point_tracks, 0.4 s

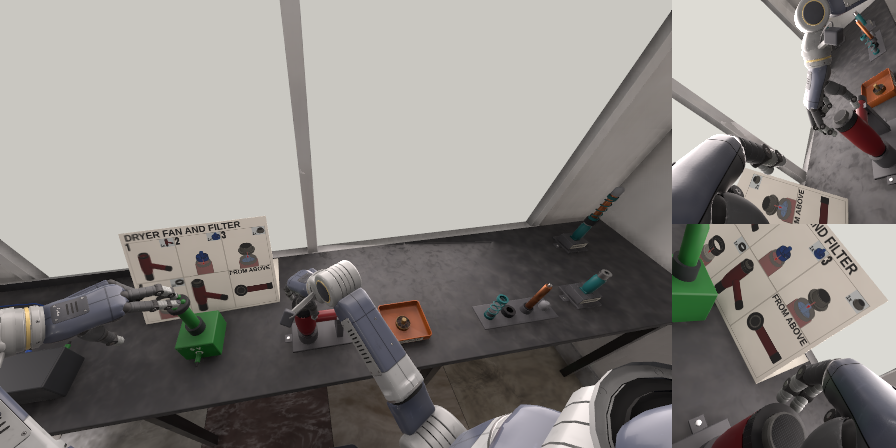R -84 209 679, 1 72 69, -69 -50 53, 68, tips 15 5 124, 24 88 125, 6 88 125, -10 41 66, -22 39 60. L -362 182 496, 17 44 88, -78 61 -15, 96, tips 15 12 123, 24 -105 125, 6 -106 125, -10 -41 66, -21 -39 60. Base. Camera 812, 0 -72 -69
0: (297.7, 276.8, 0.596)
1: (313.5, 315.1, 0.656)
2: (292.3, 292.9, 0.702)
3: (0.015, 0.005, 0.124)
4: (0.024, 0.088, 0.125)
5: (0.006, 0.088, 0.125)
6: (-0.010, 0.041, 0.066)
7: (-0.022, 0.039, 0.060)
10: (79.2, 309.4, 0.390)
11: (116.8, 339.5, 0.487)
12: (171.2, 298.7, 0.505)
13: (0.015, 0.012, 0.123)
14: (0.024, -0.105, 0.125)
15: (0.006, -0.106, 0.125)
16: (-0.010, -0.041, 0.066)
17: (-0.021, -0.039, 0.060)
base: (0.000, 0.000, 0.000)

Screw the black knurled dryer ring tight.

0: (297.6, 276.4, 0.597)
1: (319.3, 302.4, 0.681)
2: (285.4, 304.2, 0.678)
4: (0.024, 0.089, 0.125)
5: (0.006, 0.089, 0.125)
7: (-0.021, 0.039, 0.060)
10: (79.3, 309.3, 0.390)
11: (116.9, 339.4, 0.487)
12: (171.3, 298.7, 0.505)
13: (0.015, 0.013, 0.123)
14: (0.024, -0.106, 0.125)
15: (0.006, -0.107, 0.125)
